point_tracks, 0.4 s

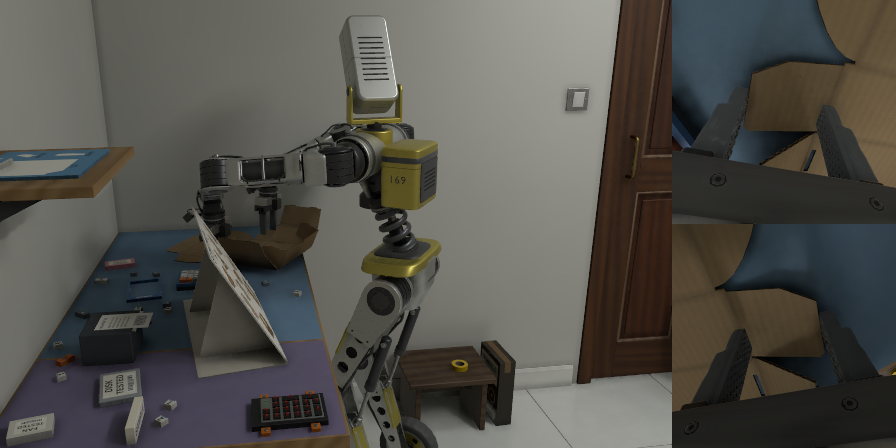R -240 18 2201, -2 97 23, 40 -20 89, 57. L -362 105 1924, 4 94 35, 39 -34 86, 56. Base. Camera 685, -1 -96 -29
0: (267.2, 194.8, 2.174)
1: (261.8, 230.4, 2.167)
2: (272.5, 226.0, 2.236)
10: (213.6, 220.5, 1.882)
11: (224.4, 252.2, 1.957)
12: (210.7, 261.7, 1.891)
base: (0.000, 0.000, 0.000)

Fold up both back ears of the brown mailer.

0: (264.5, 188.3, 2.152)
1: (258.8, 224.1, 2.143)
2: (269.4, 220.5, 2.210)
10: (216.2, 210.4, 1.888)
11: (227.3, 242.0, 1.964)
12: (214.2, 251.3, 1.901)
